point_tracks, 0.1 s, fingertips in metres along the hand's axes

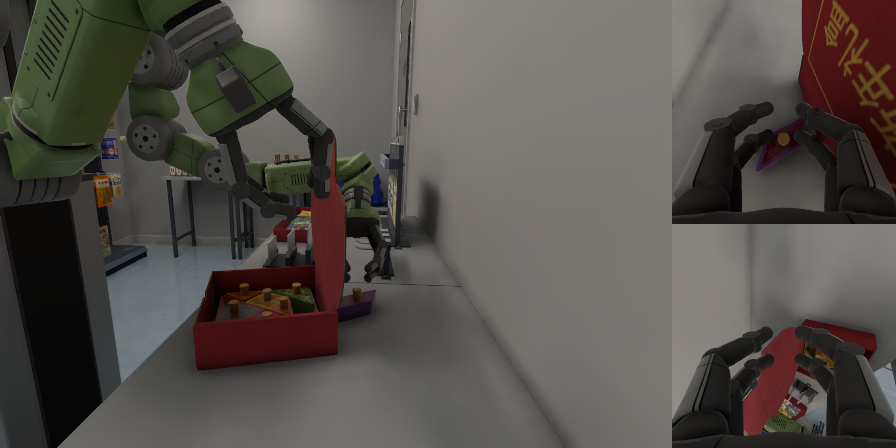R -39 -34 387, 44 76 48, -85 52 -5, 24, tips 18 -20 146, 18 20 147, -18 20 147, -18 -20 146. L 40 86 671, -3 81 -59, -100 0 4, 24, tips 18 20 147, 18 -20 147, -18 -20 147, -18 20 147. Base. Camera 1083, 1 -97 -23
0: (234.2, 84.7, 0.329)
1: (315.8, 180.6, 0.388)
2: (280.5, 201.7, 0.385)
3 thumb: (0.018, -0.020, 0.146)
4 index: (0.018, 0.020, 0.147)
5 middle: (-0.018, 0.020, 0.147)
6 ring: (-0.018, -0.020, 0.146)
10: (356.0, 217.5, 0.741)
11: (344.6, 269.3, 0.672)
12: (368.3, 269.6, 0.670)
13 thumb: (0.018, 0.020, 0.147)
14 index: (0.018, -0.020, 0.147)
15 middle: (-0.018, -0.020, 0.147)
16 ring: (-0.018, 0.020, 0.147)
base: (0.000, 0.000, 0.000)

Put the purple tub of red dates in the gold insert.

0: (234.1, 84.7, 0.329)
1: (315.7, 180.6, 0.388)
2: (280.4, 201.7, 0.385)
4 index: (0.018, 0.020, 0.146)
5 middle: (-0.018, 0.021, 0.147)
10: (355.8, 221.3, 0.742)
11: (344.4, 273.5, 0.672)
12: (368.1, 273.7, 0.671)
16 ring: (-0.018, 0.021, 0.147)
